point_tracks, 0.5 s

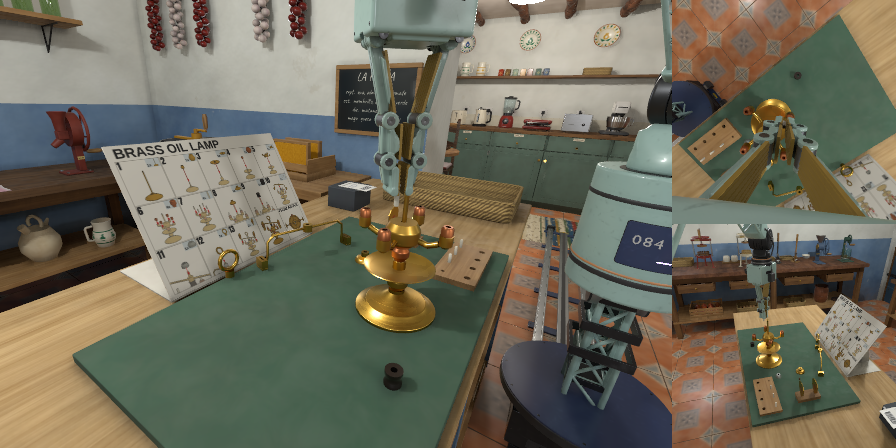R 85 -63 442, -1 93 36, -98 6 -19, 6. Camera 355, 3 -94 -35
0: (405.4, 79.4, 0.399)
1: (406.4, 175.8, 0.444)
2: (388.4, 176.4, 0.440)

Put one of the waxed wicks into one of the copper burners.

0: (395.2, 103.1, 0.407)
1: (393.5, 195.9, 0.451)
2: (379.6, 196.2, 0.447)
